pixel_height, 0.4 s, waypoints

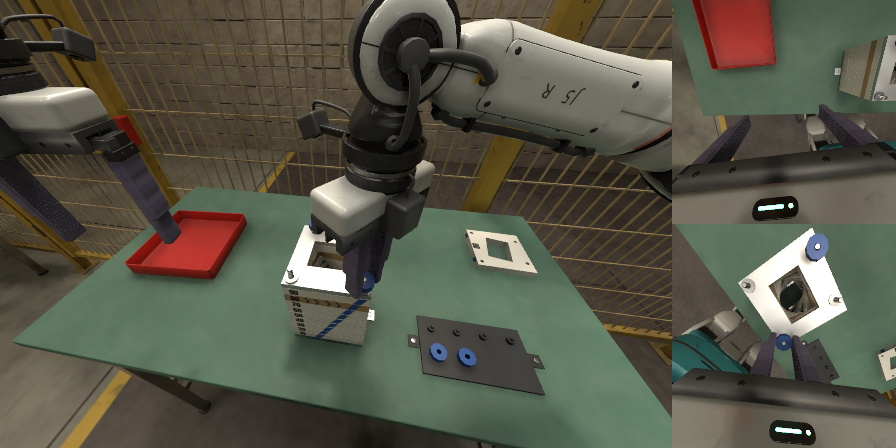R 39 268 189, 0 100 0, 76 0 65, 28. L -294 206 224, 0 100 0, 100 0 -3, 128. Base. Head 1 41. Camera 472, 0 65 76, 100 0 0

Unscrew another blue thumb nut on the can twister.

R363280204500441500512 L118230266
